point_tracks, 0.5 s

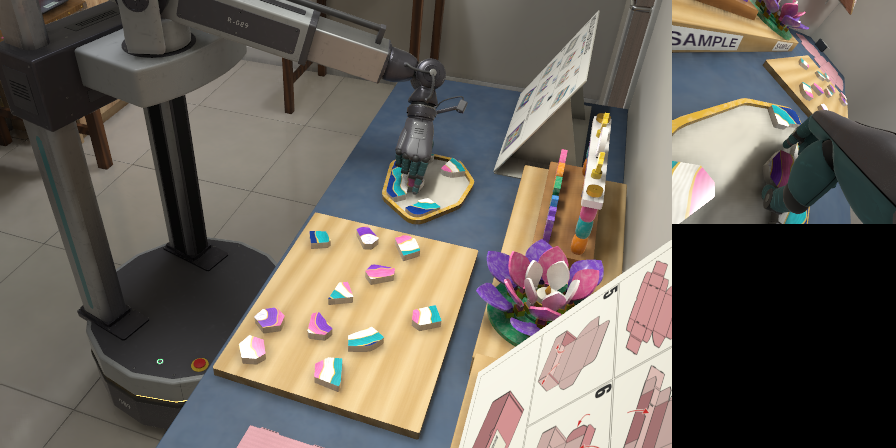R 183 -99 1511, -6 79 61, -19 60 -78, 33, tips 15 11 122, 15 84 123, 7 34 79, -8 30 72, -18 31 64. Base. Camera 1682, 0 -79 -62
0: (423.8, 132.8, 1.437)
1: (417.4, 172.7, 1.531)
2: (415.1, 185.5, 1.490)
3: (0.015, 0.011, 0.122)
4: (0.015, 0.084, 0.123)
5: (0.007, 0.034, 0.079)
6: (-0.008, 0.030, 0.072)
7: (-0.018, 0.031, 0.064)
base: (0.000, 0.000, 0.000)

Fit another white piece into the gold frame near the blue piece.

0: (424.9, 128.2, 1.412)
1: (417.5, 169.8, 1.504)
2: (416.8, 181.0, 1.468)
3: (0.015, 0.019, 0.121)
4: (0.015, 0.077, 0.123)
5: (0.006, 0.035, 0.084)
6: (-0.009, 0.030, 0.076)
7: (-0.017, 0.032, 0.068)
